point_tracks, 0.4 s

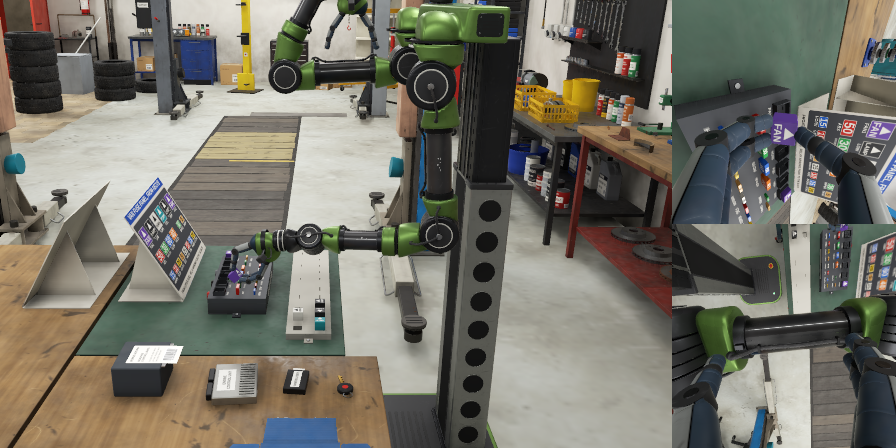R 47 -545 1972, -1 94 34, -100 0 -3, 126, tips 0 -75 146, 12 74 147, -12 74 147. L -272 135 1827, -70 63 33, -70 -69 -16, 22, tips 0 19 144, 12 -20 146, -12 -20 146. Base. Camera 1647, 2 -94 -33
0: (351.5, 1.3, 1.932)
1: (374.7, 43.5, 1.974)
2: (326.5, 42.9, 1.970)
3: (0.000, -0.075, 0.146)
4: (0.012, 0.074, 0.147)
5: (-0.012, 0.074, 0.147)
10: (266.5, 244.3, 1.788)
11: (232.6, 265.9, 1.824)
12: (243.4, 276.0, 1.831)
13: (0.000, 0.019, 0.144)
14: (0.012, -0.020, 0.146)
15: (-0.012, -0.020, 0.146)
base: (0.000, 0.000, 0.000)

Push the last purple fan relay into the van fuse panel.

0: (351.5, 1.3, 1.932)
1: (374.7, 43.5, 1.974)
2: (326.6, 42.9, 1.970)
10: (250.1, 236.9, 1.798)
11: (225.5, 268.5, 1.831)
12: (234.0, 273.1, 1.836)
13: (0.000, 0.000, 0.135)
14: (0.012, -0.002, 0.139)
15: (-0.012, -0.002, 0.139)
